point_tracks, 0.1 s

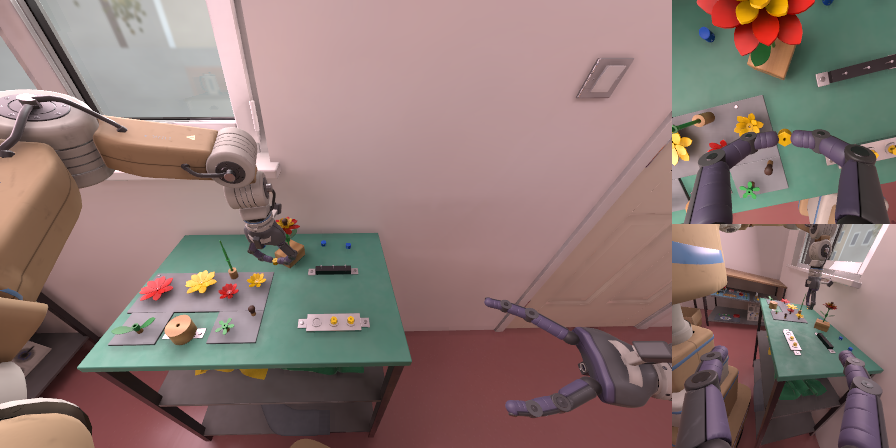R 261 193 346, -94 1 35, 23 -73 65, 126, tips 0 -74 146, 0 74 147. L -157 100 586, 3 70 72, 98 11 -15, 11, tips 0 15 130, 0 -13 131. Base. Camera 530, 0 -80 -60
0: (609.7, 364.1, 0.304)
1: (517.6, 407.2, 0.299)
2: (493.2, 302.5, 0.393)
3: (0.000, -0.074, 0.146)
4: (0.000, 0.074, 0.147)
10: (263.0, 230.6, 0.500)
11: (280.5, 262.2, 0.584)
12: (269.2, 260.5, 0.588)
13: (0.000, 0.015, 0.130)
14: (0.000, -0.013, 0.131)
base: (0.000, 0.000, 0.000)

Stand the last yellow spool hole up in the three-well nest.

0: (609.9, 364.2, 0.304)
1: (517.6, 407.2, 0.299)
2: (493.4, 302.6, 0.393)
10: (274.8, 247.2, 0.479)
11: (291.6, 278.1, 0.561)
12: (281.6, 275.4, 0.568)
13: (0.000, 0.014, 0.129)
14: (0.000, -0.011, 0.130)
base: (0.000, 0.000, -0.001)
